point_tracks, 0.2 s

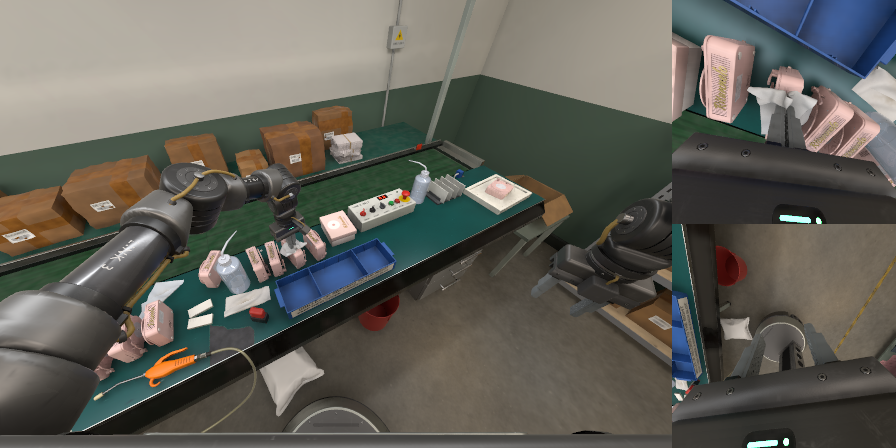R 447 154 453, 0 70 72, 80 43 -42, 56. L -161 74 816, 0 69 72, -77 46 -44, 2. Base. Head 0 46. Camera 740, 0 -70 -72
0: (607.8, 266.0, 0.367)
1: (533.9, 288.8, 0.469)
2: (579.2, 310.3, 0.437)
10: (285.6, 220.2, 0.730)
11: (288.4, 244.9, 0.811)
12: (293.5, 241.9, 0.821)
base: (0.000, 0.000, 0.000)
head: (-0.001, 0.800)

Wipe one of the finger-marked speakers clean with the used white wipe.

0: (607.5, 265.7, 0.368)
1: (533.7, 288.6, 0.469)
2: (579.0, 310.0, 0.438)
10: (283.2, 218.0, 0.739)
11: (286.3, 242.6, 0.821)
12: (291.0, 239.8, 0.830)
